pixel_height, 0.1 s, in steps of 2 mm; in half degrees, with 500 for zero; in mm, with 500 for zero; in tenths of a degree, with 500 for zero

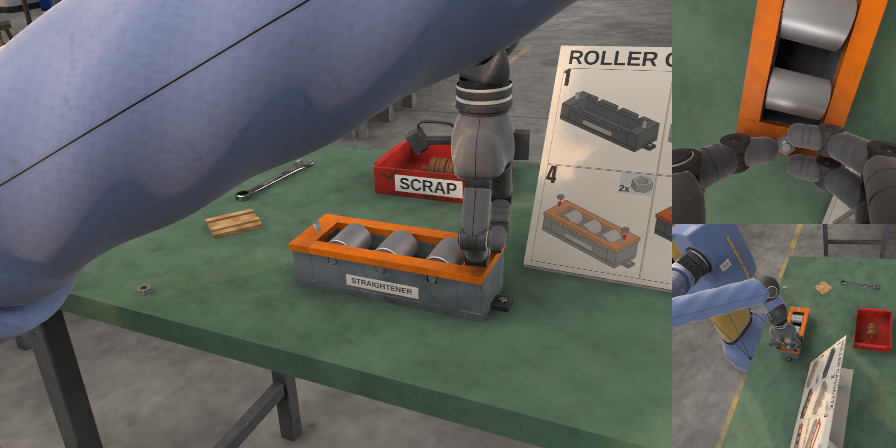R 143 385 717, 0 100 0, 33 0 94, 7, tips 0 -17 159, 15 12 160, -15 14 160. Base. Camera 1306, -4 42 91, 100 8 0

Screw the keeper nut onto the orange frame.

R481251461500499500509t500497500i500508500m500506500 B500500500
